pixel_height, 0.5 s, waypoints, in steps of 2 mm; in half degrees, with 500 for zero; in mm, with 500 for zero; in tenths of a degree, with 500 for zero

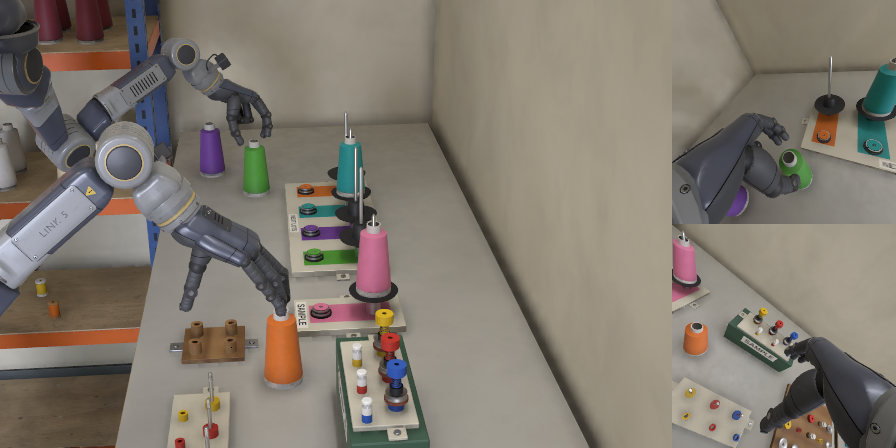R -138 606 1103, 0 100 0, 100 0 7, 96, tips 15 -12 123, 21 106 124, 4 106 125, -13 107 122, -28 104 102. L -191 719 2055, 24 94 -24, -71 1 -70, 54, tips 15 -12 124, 24 -81 125, 7 -82 125, -10 -40 66, -21 -39 60. Base. Camera 1693, -1 41 91, 100 1 0

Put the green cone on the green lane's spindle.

R232300543500500500500t500500500 L252149470500500500488t500491500i500508500m500508500r500500500l500500500 B500500500
